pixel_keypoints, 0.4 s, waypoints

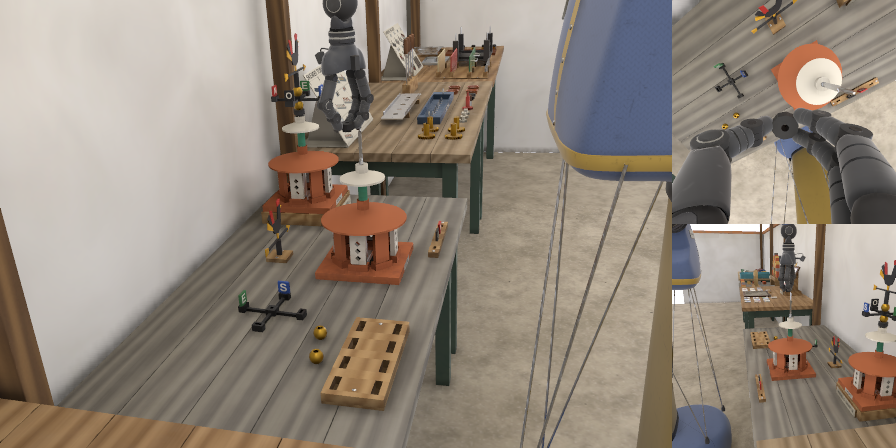R 23 -241 1558, 5 93 37, 76 -28 59, 24, tips 0 -25 176, 15 21 177, -15 22 178. Base. Camera 784, -6 -92 -38

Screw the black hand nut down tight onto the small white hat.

R515240535515317537521313534t500513496i500491497m500488496 B500500500
